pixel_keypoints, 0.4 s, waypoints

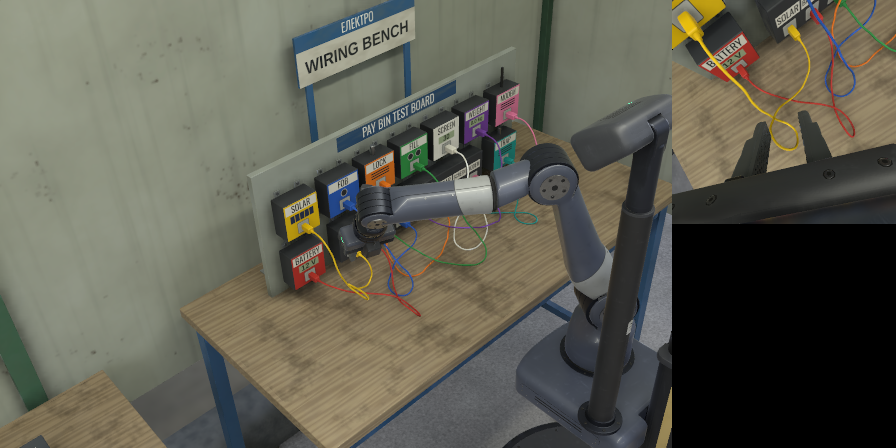R 56 64 1670, -9 43 90, 94 -27 22, 33. Base. Camera 1242, -8 -81 -58

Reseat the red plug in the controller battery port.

R495553471484587476507580471 B500500500
